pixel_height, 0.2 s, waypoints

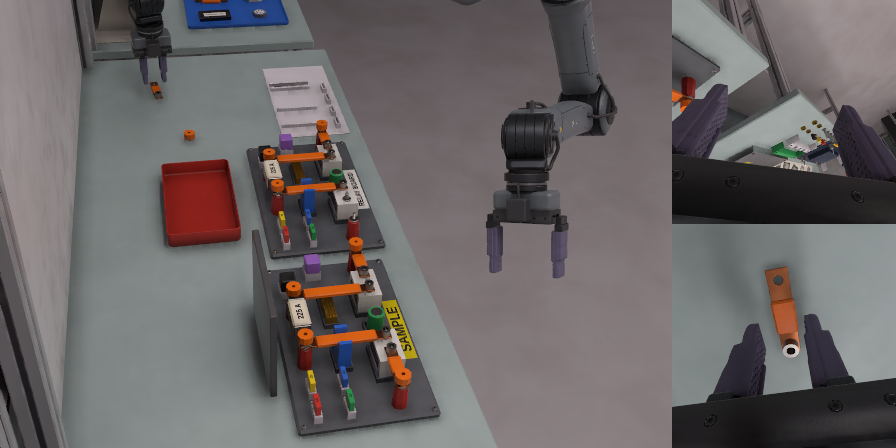R -425 1053 1944, 0 100 -1, 94 0 33, 36. L 344 861 1009, 6 86 -51, 82 -34 -47, 94. Base. Camera 1098, 3 61 79, 100 -5 0

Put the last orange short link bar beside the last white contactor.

R154081030501500500500 B500500500
